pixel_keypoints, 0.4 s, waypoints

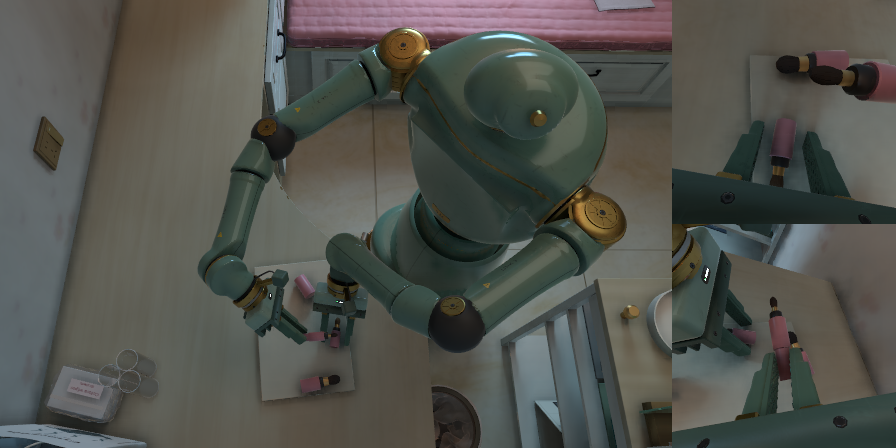R -74 223 1062, 67 65 36, -2 50 -87, 13. L -1 248 1146, -12 90 41, -99 -15 4, 41. Base. Camera 1938, 2 -39 -92

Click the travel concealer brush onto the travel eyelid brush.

R420610500464657495463668505 L505597501494666499503668501 B500500500
